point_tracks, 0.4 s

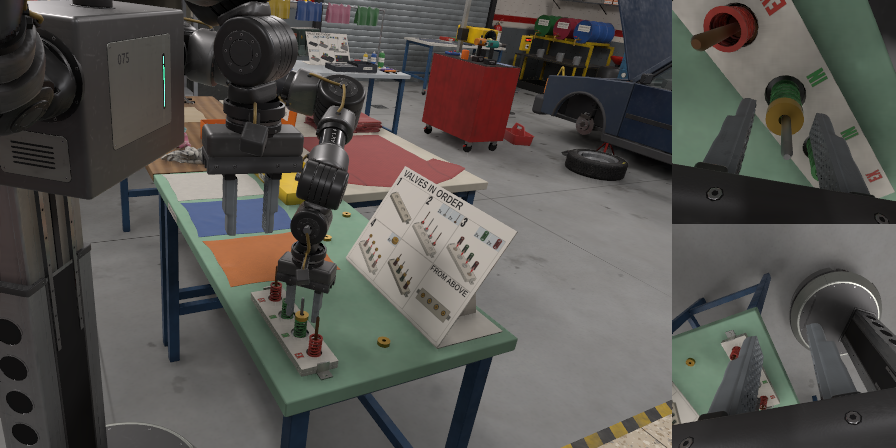R -108 -1 671, -11 91 41, -93 6 -37, 36. L -69 183 1114, -11 91 41, -95 -22 24, 44. Base. Camera 697, 11 -91 -41
0: (252.6, 128.0, 0.622)
1: (270.2, 220.6, 0.681)
2: (226.0, 223.1, 0.661)
10: (306.8, 260.6, 1.064)
11: (287.4, 307.2, 1.121)
12: (316.1, 315.3, 1.106)
base: (0.000, 0.000, 0.000)

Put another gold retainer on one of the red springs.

0: (252.6, 127.9, 0.622)
1: (270.2, 220.5, 0.681)
2: (226.0, 223.0, 0.661)
10: (308.8, 242.8, 1.048)
11: (289.0, 291.1, 1.105)
12: (318.1, 299.0, 1.090)
base: (0.000, 0.000, 0.001)
